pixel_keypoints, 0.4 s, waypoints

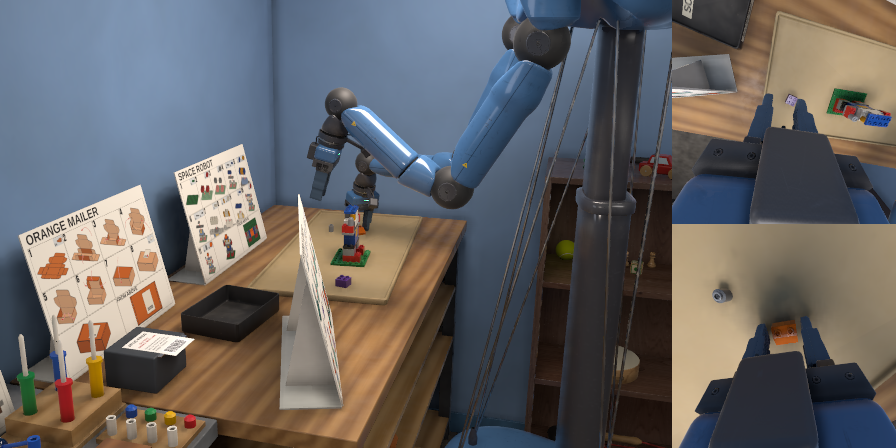R 70 10 2366, -11 87 48, 88 -13 45, 44. L -43 -77 1817, -24 90 37, 19 -33 93, 30. Base. Camera 706, 0 -96 -28

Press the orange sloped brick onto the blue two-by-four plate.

R526453500518503504524502496 L493382500484447500479456500 B500500500
